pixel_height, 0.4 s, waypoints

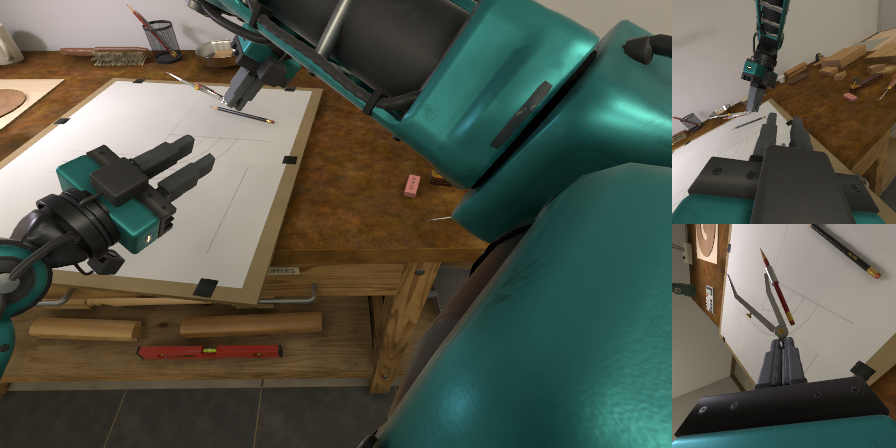R -178 273 552, -68 73 -1, 65 61 45, 6. L -173 235 326, 49 7 87, 73 52 -45, 22. Camera 401, 0 74 68, 100 0 0

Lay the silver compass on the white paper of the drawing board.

R230106097547465475494 L192156167
